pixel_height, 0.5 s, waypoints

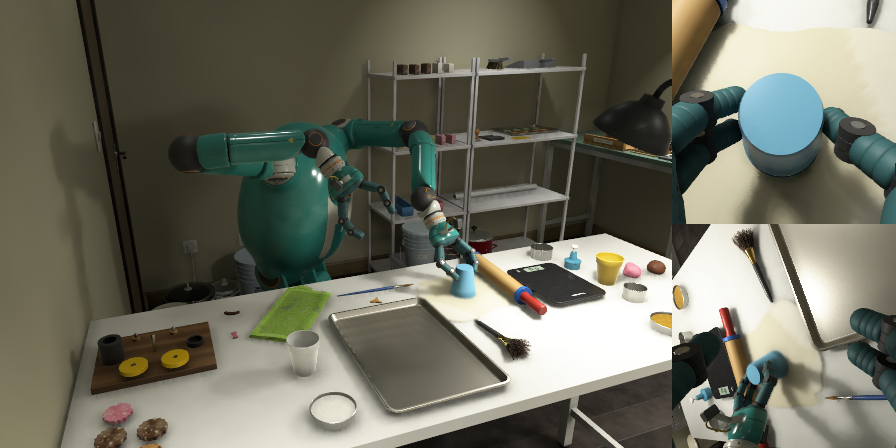R 80 393 1141, 59 75 -32, -77 63 5, 80, tips 0 -49 146, 12 48 147, -12 48 146. L 329 587 1261, 39 73 -56, -84 3 -54, 44, tips 0 30 145, 12 -30 146, -12 -33 147. Base. Camera 652, -1 33 94, 100 3 0

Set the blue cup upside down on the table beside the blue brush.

R373220259500500500501t500500500i500500500m500500500 L461276052500500500485t500485496i500513497m500512498 B500500500
